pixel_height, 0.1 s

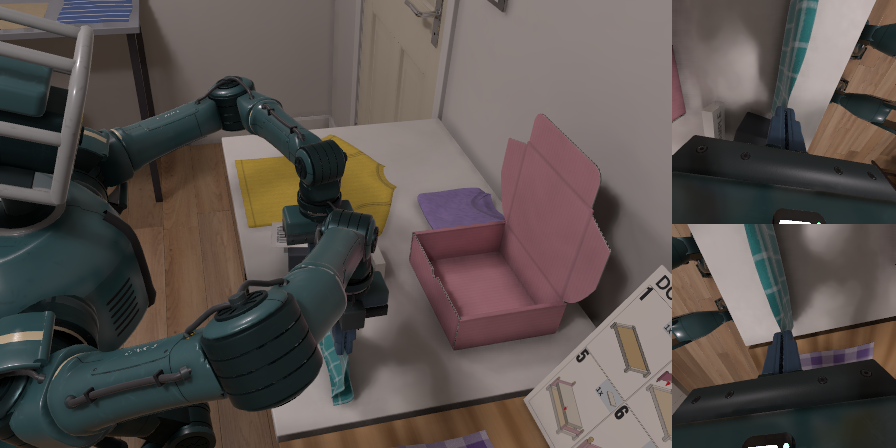R 34 718 633, 0 100 -1, 97 0 23, 2. L -9 716 802, -1 100 -1, -97 -1 -23, 2. Base. Camera 830, 2 61 79, 100 -3 0

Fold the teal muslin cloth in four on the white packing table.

R342343112500500500498 L316266114500500500498
